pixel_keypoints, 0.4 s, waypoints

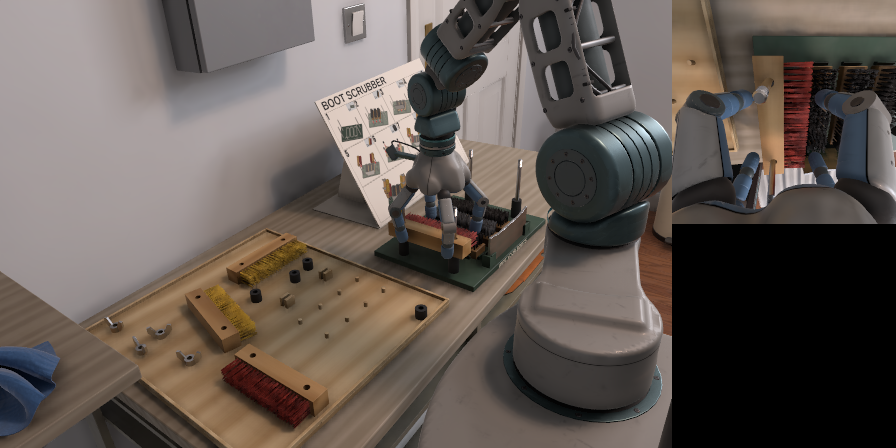R 188 10 1016, 11 85 51, 99 -12 0, 113, tips 0 -66 157, 66 0 158, 0 66 158, -66 0 157. Base. Camera 584, -8 -88 -47

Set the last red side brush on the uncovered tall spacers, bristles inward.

R596360459562462462633448462t500500500i499500500m500500500r500500500
